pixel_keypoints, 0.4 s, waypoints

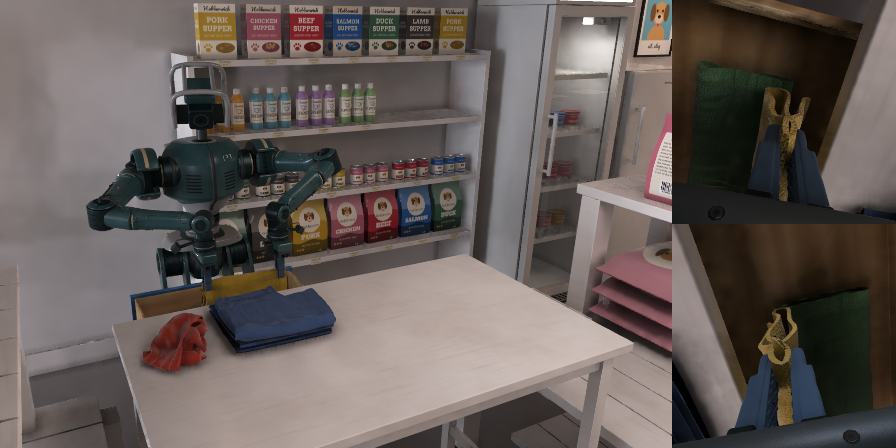R -398 191 1850, 0 95 32, -45 -29 84, 12. L -182 160 1948, 1 95 32, 45 28 -85, 7. Base. Camera 1723, 1 -95 -33

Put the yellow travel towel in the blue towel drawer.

R369557512373612514371607510 L441540511444592514442590509 B500500500
